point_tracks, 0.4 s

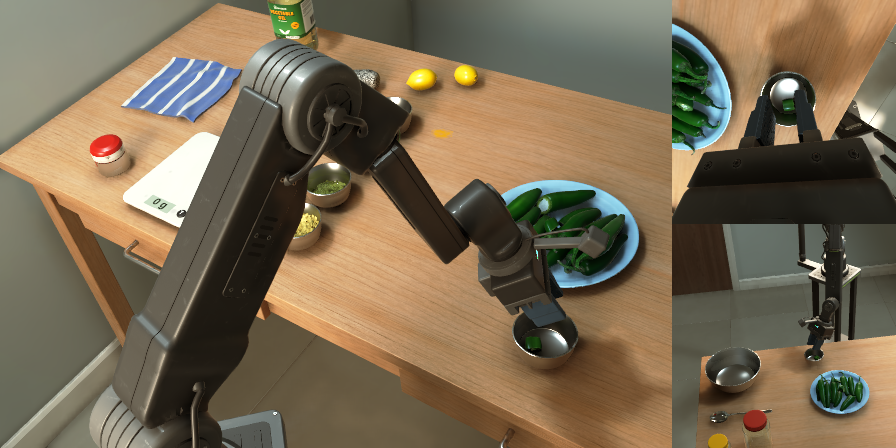R 265 100 951, 57 64 52, -12 69 -72, 26. Camera 857, -14 -71 -69
0: (501.9, 243.6, 0.889)
1: (544.0, 289.0, 0.968)
2: (547.0, 316.9, 0.935)

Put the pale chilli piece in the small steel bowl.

0: (474.0, 225.6, 0.873)
1: (534.2, 252.5, 0.956)
2: (539.6, 309.7, 0.890)
